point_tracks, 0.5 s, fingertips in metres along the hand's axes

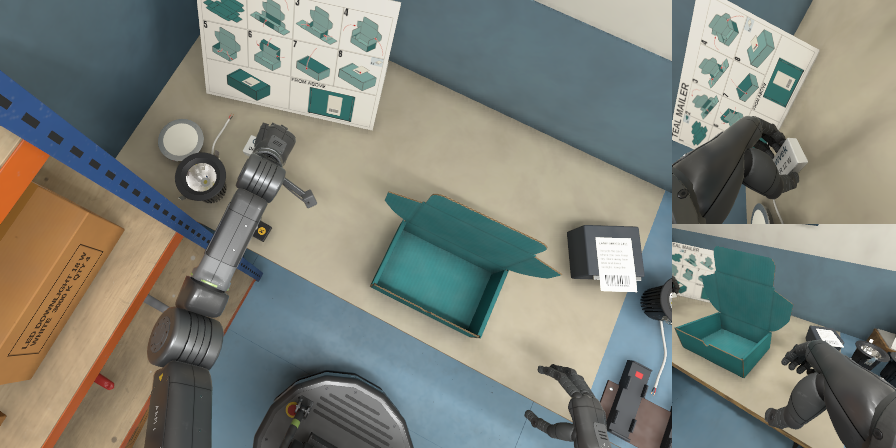R 375 314 818, -39 -10 91, 35 -94 4, 70, tips 15 4 124, 21 89 125, 4 89 125, -13 90 121, -27 90 109. L -141 -156 994, -34 4 94, -45 87 -20, 39, tips 16 -21 124, 20 -74 125, 4 -75 125, -13 -70 122, -27 -72 110. Base. Camera 1762, 1 -22 -97
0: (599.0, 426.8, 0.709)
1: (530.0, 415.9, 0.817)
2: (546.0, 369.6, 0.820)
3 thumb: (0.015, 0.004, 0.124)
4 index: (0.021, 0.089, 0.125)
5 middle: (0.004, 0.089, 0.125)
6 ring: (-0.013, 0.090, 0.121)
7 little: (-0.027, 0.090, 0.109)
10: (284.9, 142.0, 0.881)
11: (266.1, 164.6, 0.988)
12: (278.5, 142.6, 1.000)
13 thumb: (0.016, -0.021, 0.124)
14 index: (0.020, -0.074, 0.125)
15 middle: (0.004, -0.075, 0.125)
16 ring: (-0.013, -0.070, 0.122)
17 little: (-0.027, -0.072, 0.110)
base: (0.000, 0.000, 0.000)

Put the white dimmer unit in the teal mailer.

0: (599.0, 426.8, 0.709)
1: (530.0, 416.0, 0.817)
2: (546.0, 369.5, 0.820)
5 middle: (0.004, 0.090, 0.125)
7 little: (-0.027, 0.091, 0.109)
10: (302.1, 155.9, 0.857)
11: (282.5, 174.5, 0.966)
12: (291.8, 157.8, 0.975)
13 thumb: (0.016, -0.044, 0.118)
14 index: (0.020, -0.061, 0.122)
15 middle: (0.004, -0.067, 0.123)
16 ring: (-0.013, -0.067, 0.121)
17 little: (-0.027, -0.071, 0.110)
